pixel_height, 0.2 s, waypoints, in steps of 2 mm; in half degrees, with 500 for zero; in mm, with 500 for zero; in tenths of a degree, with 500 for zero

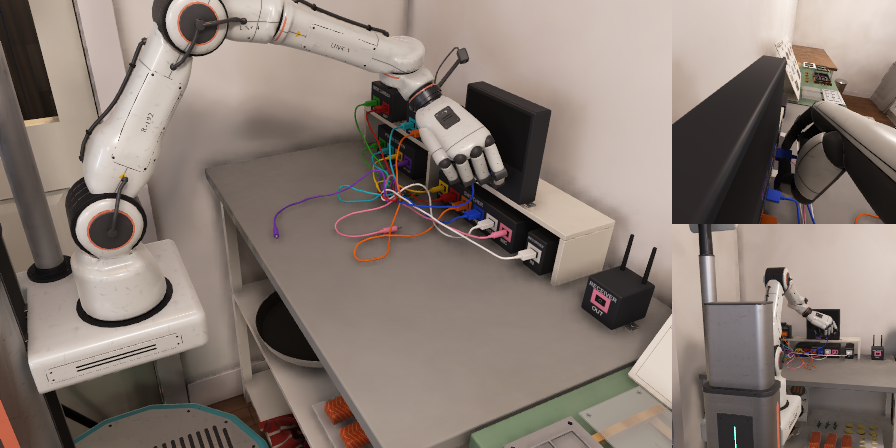R 297 508 1031, 46 88 11, 29 -3 -96, 4, tips 20 49 154, 26 85 157, 9 65 89, -14 62 79, -32 60 71. Base. Camera 1504, 0 51 86, 100 1 0

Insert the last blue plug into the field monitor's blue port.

R489181498500500500496t508529484i505472481m500500500r500500500l501500500 B500500500
